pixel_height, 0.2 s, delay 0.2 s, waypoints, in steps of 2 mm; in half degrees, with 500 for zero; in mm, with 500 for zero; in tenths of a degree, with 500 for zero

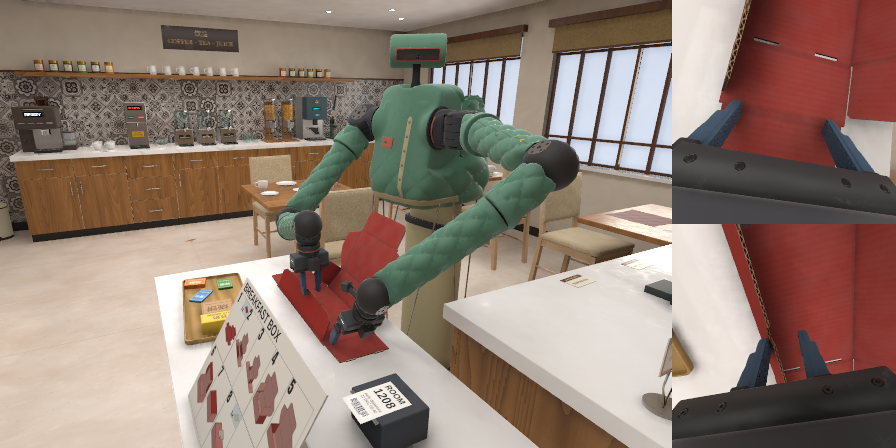R -75 572 1172, 4 100 1, 90 -4 43, 35. L 44 631 1005, -24 83 50, 91 0 42, 100. Base. Camera 1499, 0 29 96, 100 0 0

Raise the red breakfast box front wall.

R290272482501499500493 L351339427499497500501 B500500500
